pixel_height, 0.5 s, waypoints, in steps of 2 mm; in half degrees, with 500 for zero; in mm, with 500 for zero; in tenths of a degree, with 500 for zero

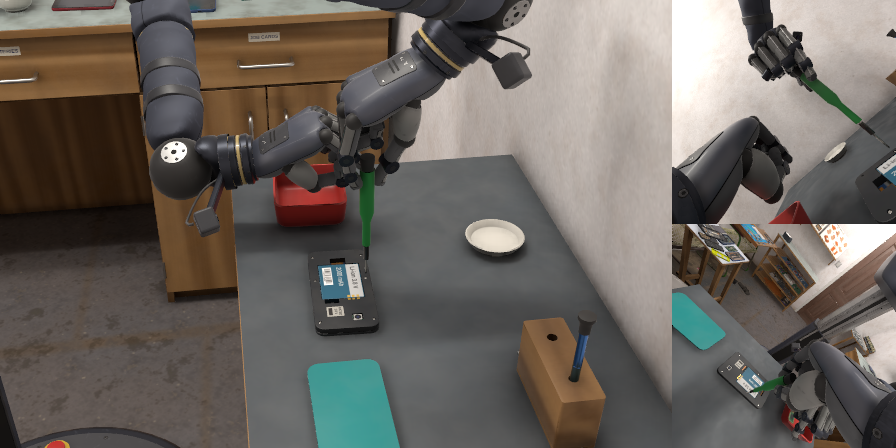R 33 467 790, -9 99 10, -97 -6 -25, 0, tips 14 38 124, 17 62 125, 7 45 62, -10 43 56, -21 39 53. L 36 528 902, 86 49 15, -51 86 8, 0, tips 21 -44 81, 17 -48 124, 6 -44 74, -10 -40 66, -23 -38 60. Base. Camera 1489, 0 56 83, 100 1 0

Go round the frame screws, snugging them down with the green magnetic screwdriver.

R369179509500501500499t504521492i503479492m500500500r500499500l501500500 L368171480t500500500i500500501m500500501r500500500l500500500 B500500500
